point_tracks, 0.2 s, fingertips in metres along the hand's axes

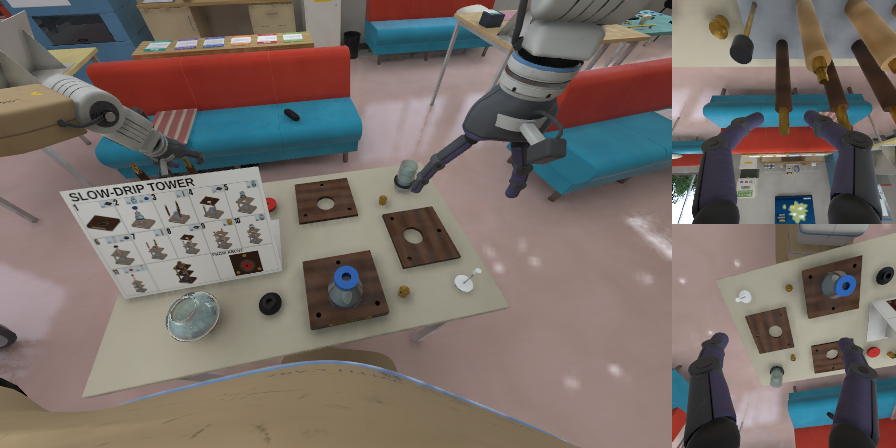R 202 -57 366, 0 59 81, -100 -6 4, 126, tips 0 -74 146, 0 74 147. L -437 -179 685, -14 3 99, -97 19 -14, 47, tips 0 32 146, 0 -32 146. Base. Head 4 54. Camera 634, 0 -58 -81
0: (510.7, 112.5, 0.269)
1: (512.1, 189.1, 0.363)
2: (416.9, 184.4, 0.369)
3 thumb: (0.000, -0.074, 0.146)
4 index: (0.000, 0.074, 0.147)
10: (161.2, 147.8, 0.566)
11: (173.6, 163.8, 0.680)
12: (197.8, 160.3, 0.689)
13 thumb: (0.000, 0.032, 0.146)
14 index: (0.000, -0.032, 0.146)
base: (0.000, 0.000, 0.000)
head: (0.071, 0.943)

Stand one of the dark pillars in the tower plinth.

0: (511.0, 112.5, 0.269)
1: (512.2, 189.2, 0.363)
2: (417.0, 184.4, 0.369)
10: (166.2, 155.2, 0.583)
11: (180.0, 169.1, 0.698)
12: (198.7, 166.4, 0.705)
13 thumb: (0.000, 0.028, 0.145)
14 index: (0.000, -0.027, 0.145)
head: (0.070, 0.942)
